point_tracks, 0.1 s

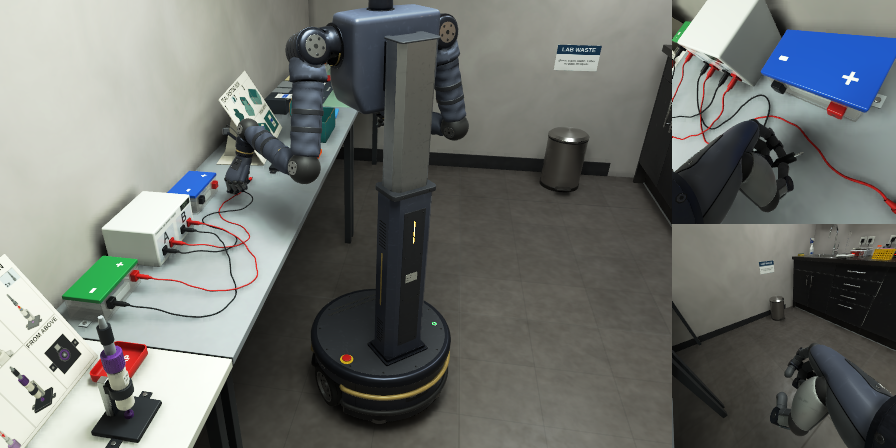R 207 -402 2257, -21 40 89, 93 -21 31, 13, tips 17 27 106, 17 67 107, 6 43 74, -10 40 66, -22 39 59. L -324 -115 1900, 18 66 73, 59 -67 46, 0, tips 16 -36 105, 19 -56 108, 6 -45 63, -10 -42 56, -22 -41 51. Base. Camera 885, -2 -87 -50
0: (394.5, 107.2, 2.150)
1: (382.0, 125.1, 2.252)
2: (389.2, 123.9, 2.262)
3: (0.017, 0.027, 0.106)
4: (0.017, 0.067, 0.107)
5: (0.006, 0.043, 0.074)
6: (-0.010, 0.040, 0.066)
7: (-0.022, 0.039, 0.059)
10: (229.7, 164.0, 1.812)
11: (242.6, 187.8, 1.905)
12: (238.7, 191.5, 1.895)
13: (0.016, -0.036, 0.105)
14: (0.019, -0.056, 0.108)
15: (0.006, -0.045, 0.063)
16: (-0.010, -0.042, 0.056)
17: (-0.022, -0.041, 0.051)
base: (0.000, 0.000, 0.000)

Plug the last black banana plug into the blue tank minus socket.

3: (0.018, 0.027, 0.106)
6: (-0.010, 0.041, 0.066)
10: (225.2, 168.5, 1.779)
11: (237.5, 191.0, 1.877)
12: (234.3, 195.2, 1.867)
13: (0.022, -0.061, 0.087)
14: (0.025, -0.031, 0.088)
15: (0.006, -0.045, 0.064)
17: (-0.021, -0.042, 0.052)
